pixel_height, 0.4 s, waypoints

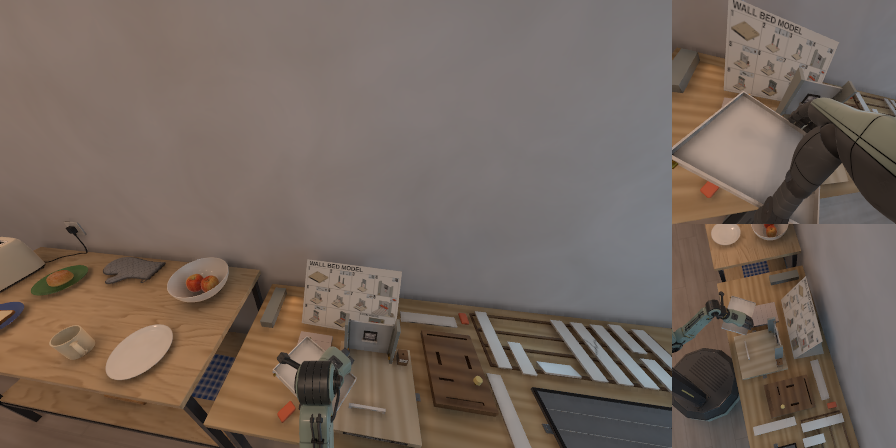R -40 743 302, -25 97 -4, 57 18 80, 115, tips 19 -28 140, 27 136 143, 5 137 143, -16 136 141. Base. Head -30 33. Camera 957, 0 55 84, 100 0 0

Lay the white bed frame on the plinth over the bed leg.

R332384210495534500500t498507502i500486505m500497501r500492503 B500500500
